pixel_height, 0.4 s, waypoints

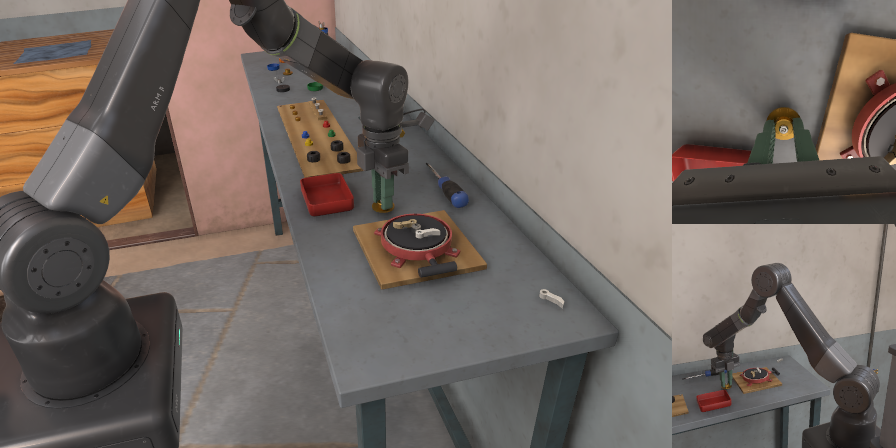R 60 514 895, 0 100 0, 42 0 -91, 21. Base. Camera 542, -3 53 84, 100 6 0

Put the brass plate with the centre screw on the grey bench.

R382203017500500500495 B500500500
